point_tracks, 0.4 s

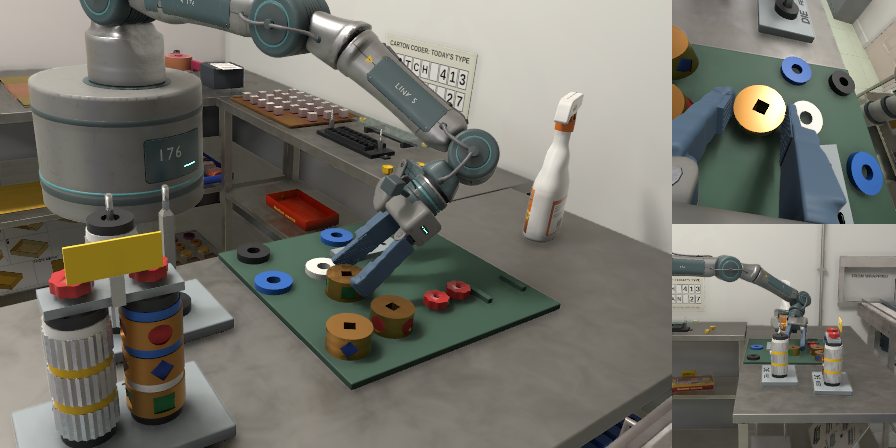R 13 60 937, -77 64 8, -30 -47 83, 59. Camera 477, 7 -91 -41
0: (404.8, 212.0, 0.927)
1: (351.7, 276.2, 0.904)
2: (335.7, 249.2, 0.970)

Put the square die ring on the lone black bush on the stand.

0: (405.0, 203.0, 0.921)
1: (350.0, 264.9, 0.904)
2: (336.9, 243.3, 0.957)
